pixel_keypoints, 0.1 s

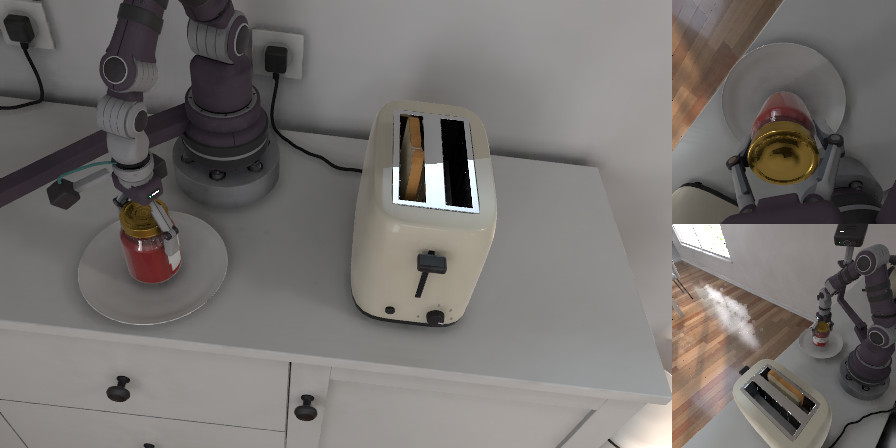R -244 11 764, -8 67 74, -81 -48 34, 70. Camera 676, 9 -67 -74

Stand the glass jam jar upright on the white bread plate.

R299413504336536506293491501
